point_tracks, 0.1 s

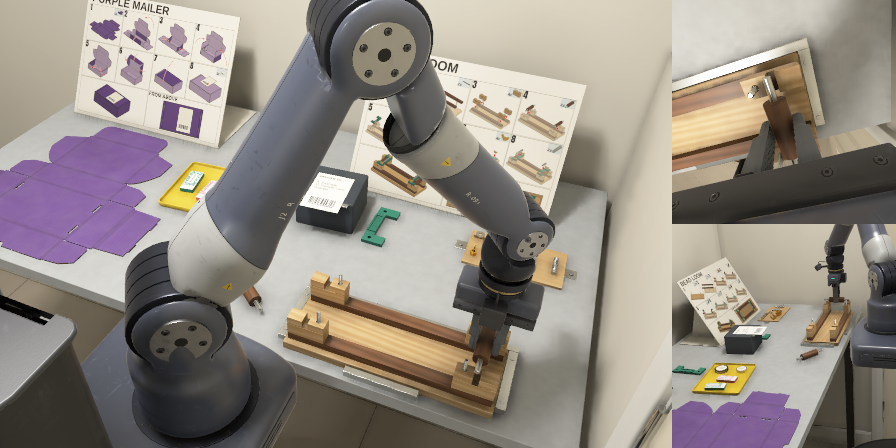R 220 174 901, -3 77 63, 92 26 -28, 23. Base. Camera 789, 2 -77 -64
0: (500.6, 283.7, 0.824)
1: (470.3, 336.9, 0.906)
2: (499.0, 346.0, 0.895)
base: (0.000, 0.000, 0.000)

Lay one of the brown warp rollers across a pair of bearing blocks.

0: (500.3, 285.4, 0.827)
1: (477.7, 340.7, 0.906)
2: (491.1, 345.0, 0.900)
